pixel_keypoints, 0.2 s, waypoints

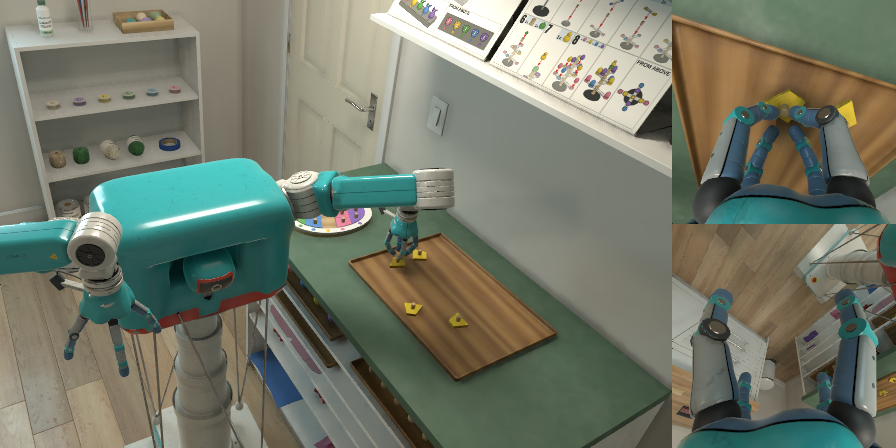R -382 200 1010, -9 82 57, 87 -22 44, 126, tips 0 -73 123, 72 0 123, 0 72 123, -72 0 123. L 189 83 1746, -9 81 57, -2 -58 82, 21, tips 0 17 123, 17 0 123, 0 -17 123, -17 0 123. Base. Camera 1094, 9 -82 -57

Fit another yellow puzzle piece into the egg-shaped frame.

R269593500234692500321653500i500500500m500500500r500500500 L568493503560535505562549500t500500500i500500500m500500500r500500500 B500500500
